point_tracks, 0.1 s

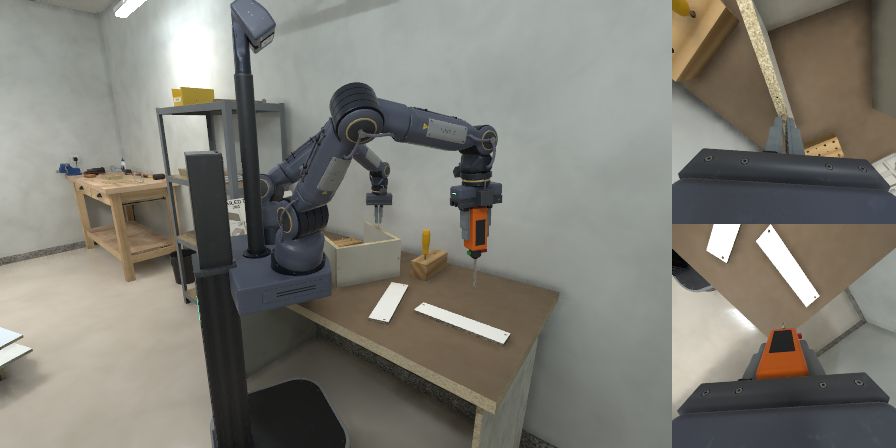R 345 23 840, 9 96 26, 97 -14 17, 42. L 188 -16 1509, 0 96 27, -100 0 1, 5. Base. Camera 597, -1 -96 -27
0: (474.9, 184.0, 0.810)
1: (462.9, 233.9, 0.835)
2: (485.5, 230.3, 0.846)
10: (378.1, 192.7, 1.476)
11: (374.5, 219.3, 1.509)
12: (380.0, 219.3, 1.509)
base: (0.000, 0.000, 0.000)

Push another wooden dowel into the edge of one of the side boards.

0: (474.8, 183.6, 0.809)
1: (464.8, 233.3, 0.835)
2: (483.7, 230.2, 0.844)
10: (378.1, 192.7, 1.476)
11: (375.0, 219.3, 1.509)
12: (379.5, 219.3, 1.509)
